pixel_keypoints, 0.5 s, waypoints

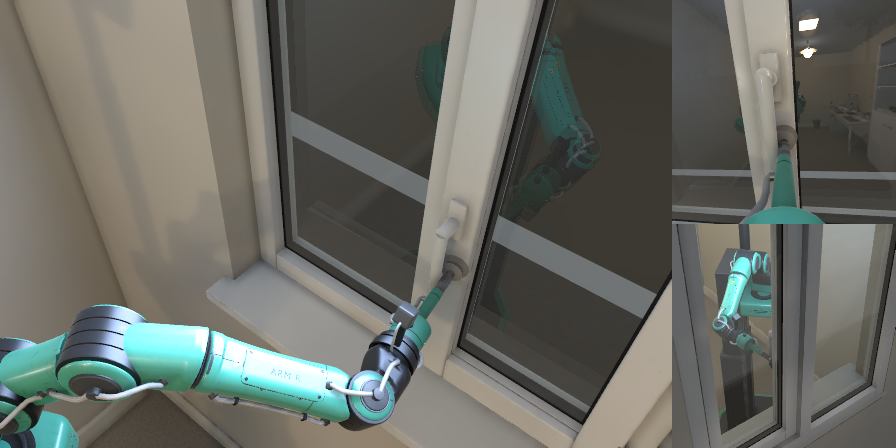R 183 66 960, 55 -59 59, 84 39 -39, 40. Camera 2130, 1 -71 -71

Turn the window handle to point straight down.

R588685466611589467647617464
